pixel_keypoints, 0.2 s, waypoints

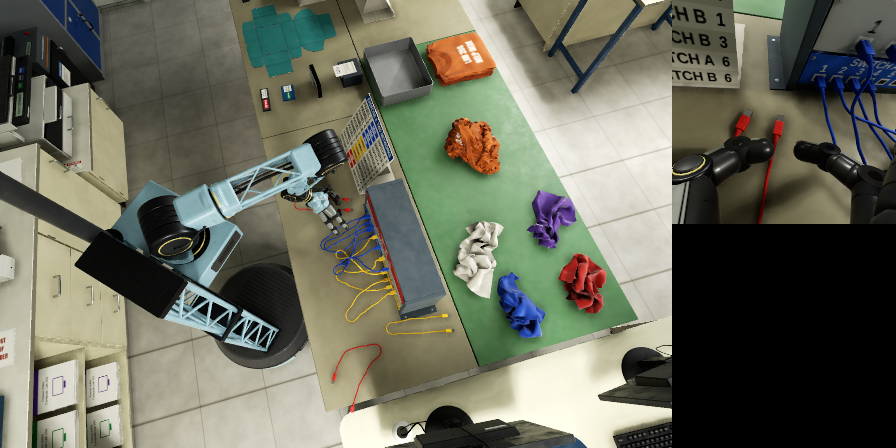R 17 -77 1758, 74 26 62, 13 85 -51, 21, tips 0 -23 158, 30 125 157, 0 21 160, -30 125 157. Camera 1659, -5 -37 -93

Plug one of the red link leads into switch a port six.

R483462501503470498503477502t500501500i500500500m500499501r500500500
